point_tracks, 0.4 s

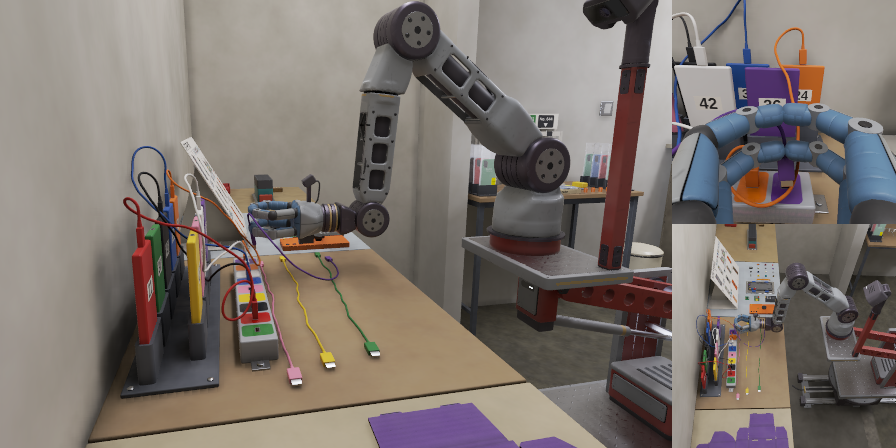R -176 -9 946, -97 2 -25, -24 -25 94, 0, tips 18 -6 131, 18 5 132, -18 8 130, -18 -7 130. Base. Camera 310, 0 -98 -21
0: (306.2, 217.3, 0.975)
1: (247.5, 219.6, 0.936)
2: (246.8, 217.2, 0.955)
3: (0.018, -0.006, 0.131)
4: (0.018, 0.005, 0.132)
5: (-0.018, 0.008, 0.130)
6: (-0.018, -0.007, 0.130)
base: (0.000, 0.000, 0.000)

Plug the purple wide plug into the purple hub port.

0: (298.1, 225.1, 0.977)
1: (239.0, 225.3, 0.939)
2: (238.6, 223.2, 0.958)
3: (0.018, -0.001, 0.128)
4: (0.018, -0.003, 0.127)
5: (-0.018, 0.002, 0.128)
6: (-0.018, -0.002, 0.128)
